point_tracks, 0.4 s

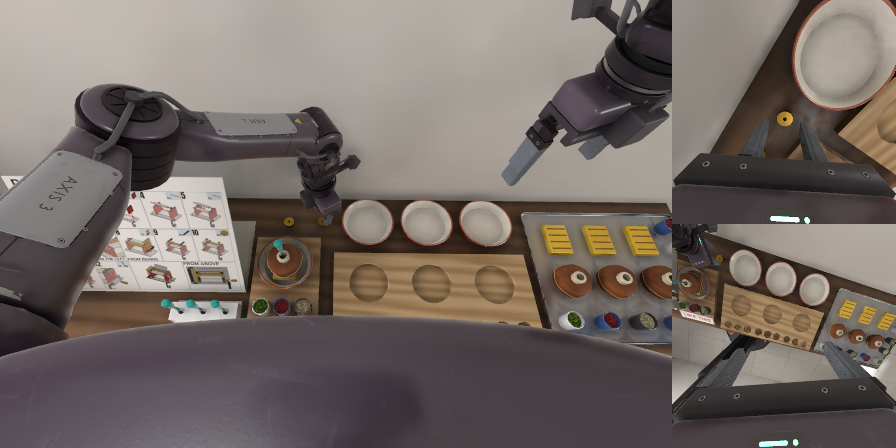R 276 -81 411, 0 45 89, 94 -31 16, 110. L -34 -28 811, 0 45 89, 49 78 -39, 42. Base. Head 0 63. Camera 768, 0 -45 -89
0: (628.3, 80.0, 0.304)
1: (508.3, 174.2, 0.401)
2: (593.4, 146.1, 0.421)
10: (319.4, 185.6, 0.704)
11: (327.5, 221.5, 0.799)
12: (315.7, 202.5, 0.823)
base: (0.000, 0.000, 0.000)
head: (-0.001, 1.099)

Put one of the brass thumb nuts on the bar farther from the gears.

0: (628.2, 79.8, 0.304)
1: (508.3, 174.0, 0.401)
2: (593.4, 145.9, 0.421)
10: (320.2, 193.5, 0.731)
11: (327.9, 227.4, 0.826)
12: (316.5, 208.9, 0.851)
